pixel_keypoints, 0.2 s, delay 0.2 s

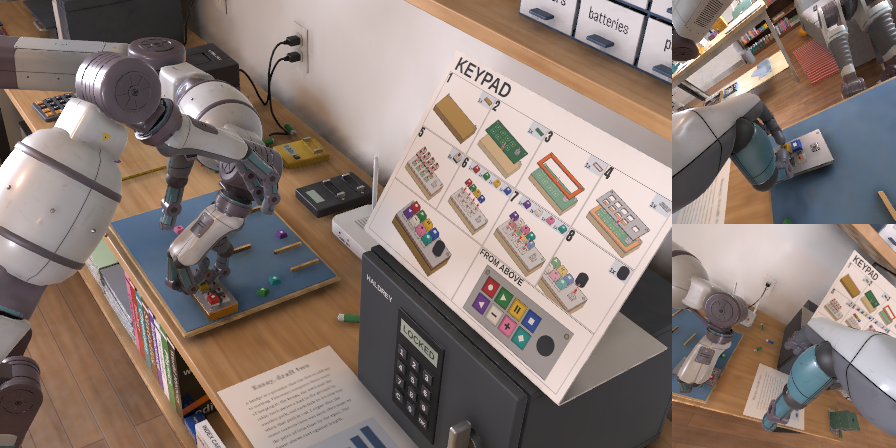R -172 -23 1214, -1 82 57, 92 -22 34, 119, tips 21 -14 152, 30 130 154, 6 130 155. L -238 114 1510, 4 78 62, 78 -41 47, 2, tips 24 -41 133, 27 -71 135, 9 -55 81. Camera 1018, 1 -82 -57

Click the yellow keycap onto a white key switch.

R374366500 L358515500371589499363595501t500496498i501502500m500500500
